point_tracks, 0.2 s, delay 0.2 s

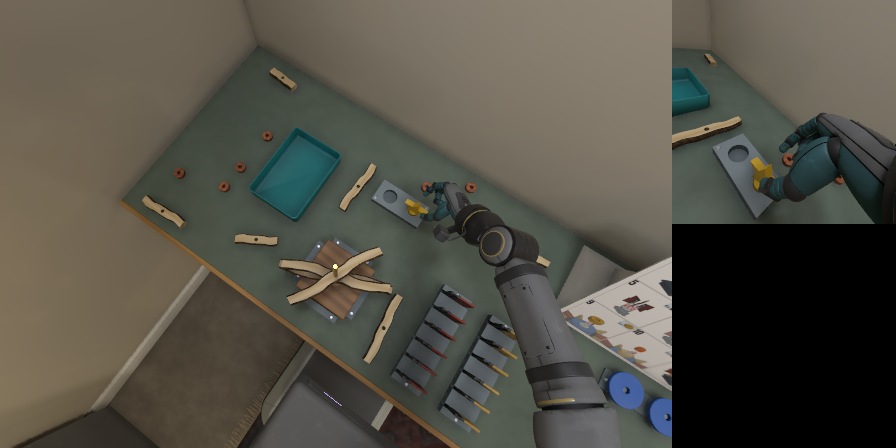R 194 -43 657, -43 13 90, 20 -95 23, 24, tips 13 14 104, 13 64 105, 6 37 63. Base. Camera 729, 0 -23 -97
0: (471.3, 190.6, 0.549)
1: (423.8, 212.9, 0.652)
2: (426.6, 193.5, 0.662)
3: (0.013, 0.014, 0.104)
4: (0.013, 0.064, 0.105)
5: (0.006, 0.037, 0.063)
base: (0.000, 0.000, 0.000)

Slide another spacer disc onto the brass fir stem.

0: (487.0, 172.9, 0.593)
1: (439.8, 191.2, 0.699)
2: (446.2, 174.6, 0.708)
5: (0.006, 0.037, 0.062)
